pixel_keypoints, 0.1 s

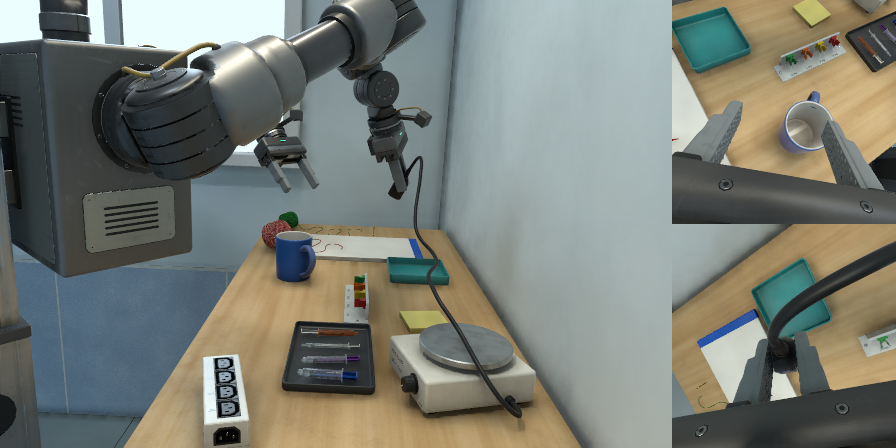R 142 -88 1169, 30 87 39, -28 47 -84, 21. L -80 -89 1225, 50 82 -29, -68 15 -72, 76. Base. Camera 407, 4 -97 -24

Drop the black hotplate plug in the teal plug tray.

R555367509568444498565450513 L439378500 B500500500
